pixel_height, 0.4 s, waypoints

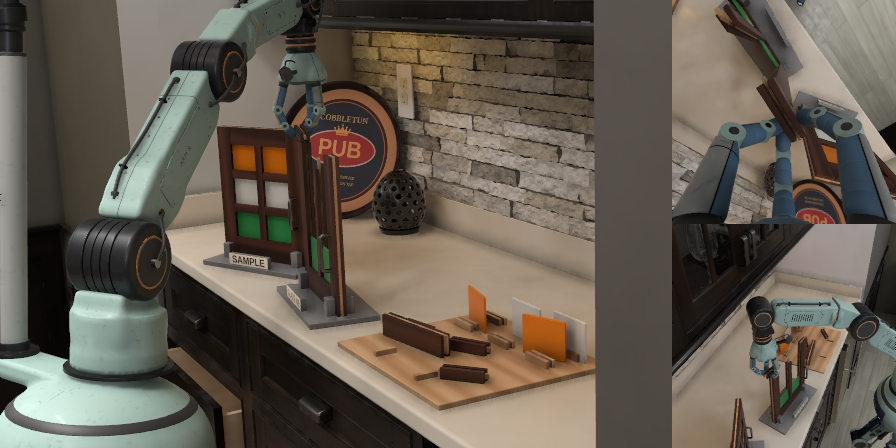R -76 293 2176, -1 100 -1, -66 0 75, 11, tips 0 -8 143, 23 11 146, -7 3 142. Base. Camera 615, -1 22 98, 100 5 0

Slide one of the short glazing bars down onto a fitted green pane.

R310131323500495500489t500506497i482491491m507500496 B500500500
